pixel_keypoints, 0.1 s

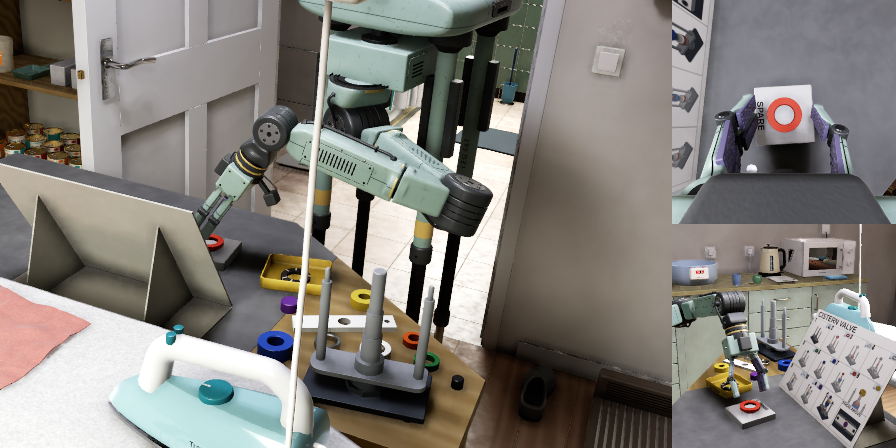R -246 -10 1550, -56 67 50, 30 -39 87, 70. Camera 760, 8 -90 -43

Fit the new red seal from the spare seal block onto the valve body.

R405431501365507500385480500
